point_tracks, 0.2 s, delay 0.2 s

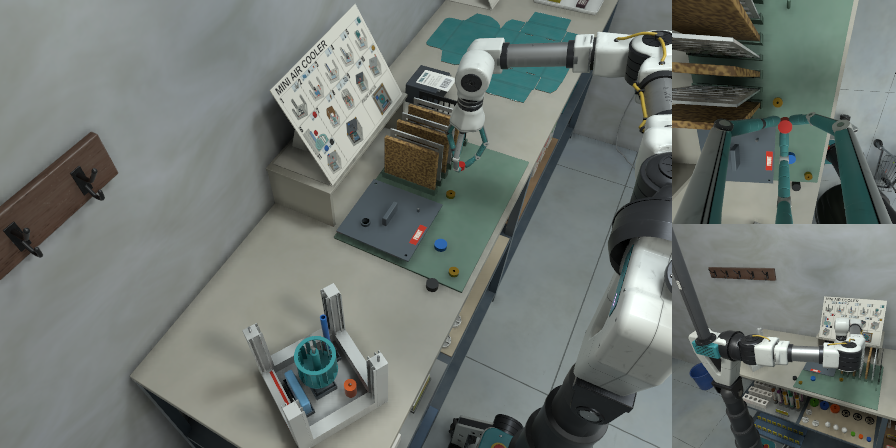R 333 -160 1469, 7 62 78, 54 63 -55, 16, tips 0 -13 199, 13 8 199, -13 8 199. Base. Camera 1217, -7 -63 -78
0: (464.7, 129.3, 1.375)
1: (455.2, 159.3, 1.479)
2: (464.1, 167.0, 1.459)
3: (0.000, -0.013, 0.199)
4: (0.013, 0.008, 0.199)
5: (-0.013, 0.008, 0.199)
base: (0.000, 0.000, 0.000)

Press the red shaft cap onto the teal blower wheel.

0: (439.8, 155.5, 1.293)
1: (433.4, 187.3, 1.393)
2: (438.9, 192.3, 1.381)
3: (0.000, -0.004, 0.196)
4: (0.000, 0.000, 0.194)
5: (0.000, 0.001, 0.194)
